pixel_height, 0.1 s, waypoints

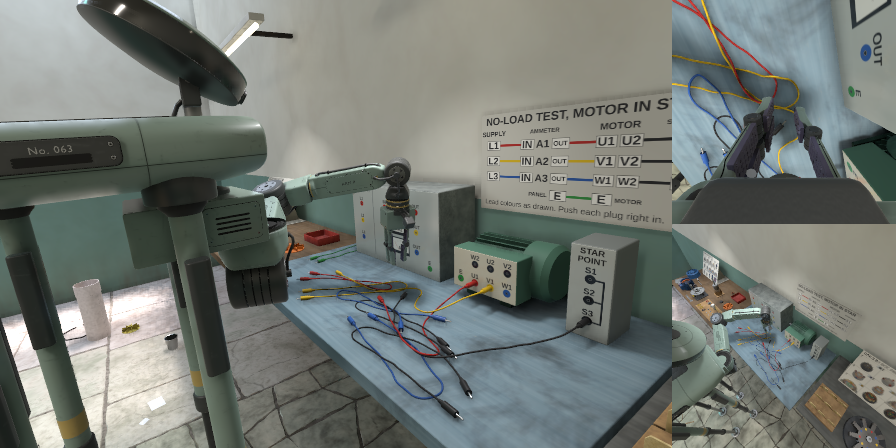R 150 333 970, -3 99 13, 97 -1 25, 26. Base. Camera 437, -2 23 97, 100 8 0

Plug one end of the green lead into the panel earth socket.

R379250103501458501500 B500500500
